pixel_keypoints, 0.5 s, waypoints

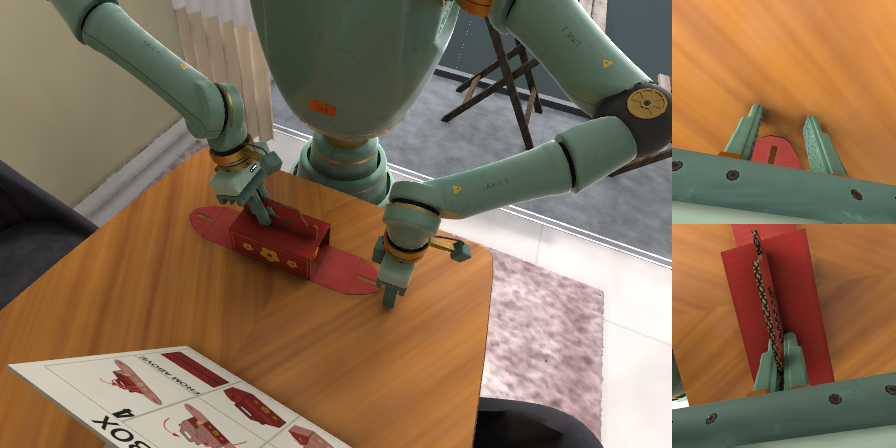R -124 -15 738, 26 71 65, -39 69 -60, 4. L 103 115 738, -3 65 76, -39 69 -61, 44. Camera 1386, 6 -64 -77

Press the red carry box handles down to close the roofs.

R402407504432482502427493506 L563531504550603516556581491
